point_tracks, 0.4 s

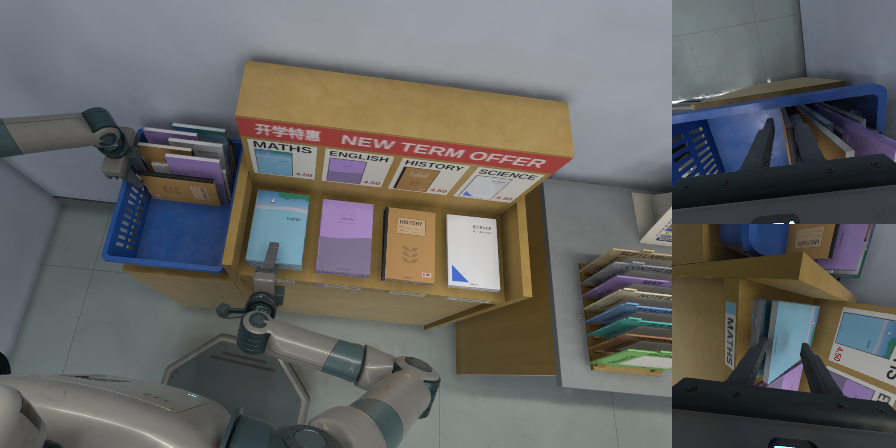R -163 87 1083, 2 -54 84, 12 -84 -54, 58. L -557 -133 1185, -8 33 94, 9 -94 34, 33. Base. Camera 1248, 9 -34 -94
0: (265.0, 287.1, 0.982)
1: (271.7, 268.0, 1.104)
2: (272.9, 244.2, 1.062)
10: (122.9, 156.1, 1.072)
11: (141.9, 168.3, 1.194)
12: (137.2, 184.9, 1.176)
base: (0.000, 0.000, 0.000)

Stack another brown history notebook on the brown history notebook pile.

0: (264.0, 300.2, 0.967)
1: (270.1, 275.0, 1.083)
2: (271.9, 257.4, 1.049)
10: (138.5, 162.2, 1.087)
11: (155.7, 173.5, 1.209)
12: (151.3, 190.0, 1.191)
